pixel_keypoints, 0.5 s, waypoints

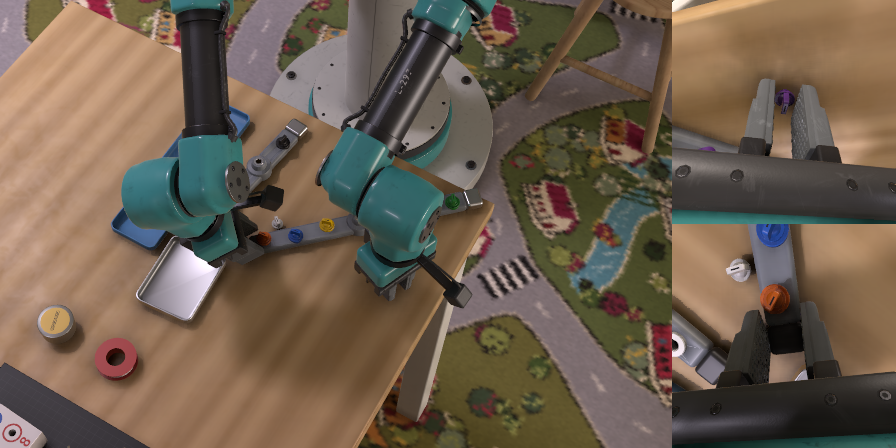R -125 25 1458, 46 33 82, 25 84 -48, 27. L 75 76 1433, -3 50 87, -79 52 -32, 17. Camera 1301, 2 -50 -87

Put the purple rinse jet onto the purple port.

R359481500407516495410534504 L561518500549589502560577498
